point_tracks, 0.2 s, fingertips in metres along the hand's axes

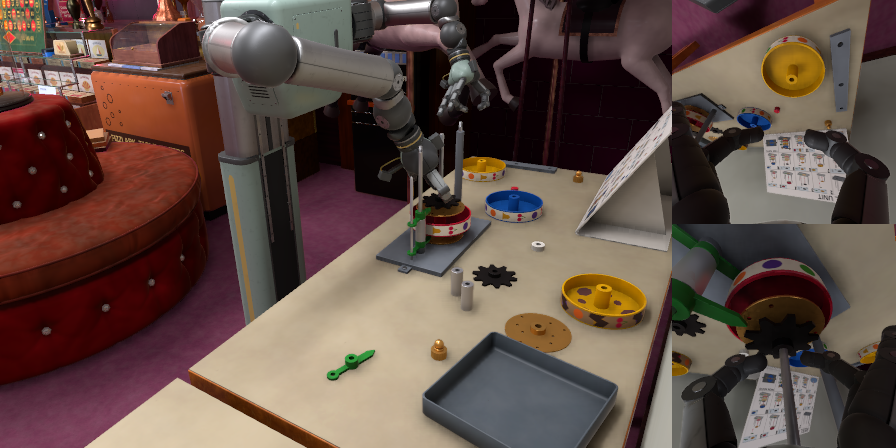R 234 -69 1205, 52 68 52, -24 -46 85, 34, tips 0 -27 129, 23 102 129, 0 25 131, -23 102 129. L 399 -327 1565, 24 97 -6, 87 -19 45, 41, tips 0 30 129, 23 -103 129, 0 -29 130, -23 -103 129. Base. Camera 1385, -6 -90 -43
0: (416.1, 151.9, 1.143)
1: (444.8, 197.3, 1.182)
2: (435.0, 187.3, 1.228)
3 thumb: (0.000, -0.027, 0.129)
4 index: (0.023, 0.102, 0.129)
5 middle: (0.000, 0.025, 0.131)
6 ring: (-0.023, 0.102, 0.129)
10: (462.1, 70.6, 1.572)
11: (480.6, 109.0, 1.578)
12: (464.5, 111.1, 1.551)
13 thumb: (0.000, 0.030, 0.129)
14 index: (0.023, -0.103, 0.129)
15 middle: (0.000, -0.029, 0.130)
16 ring: (-0.023, -0.103, 0.129)
base: (0.000, 0.000, 0.000)

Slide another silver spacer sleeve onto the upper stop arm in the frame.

0: (416.4, 135.3, 1.127)
1: (445.5, 181.9, 1.166)
2: (435.5, 172.4, 1.212)
4 index: (0.023, 0.103, 0.129)
10: (462.1, 70.6, 1.572)
11: (480.6, 109.0, 1.579)
12: (464.5, 111.1, 1.551)
15 middle: (0.000, -0.028, 0.130)
16 ring: (-0.023, -0.102, 0.130)
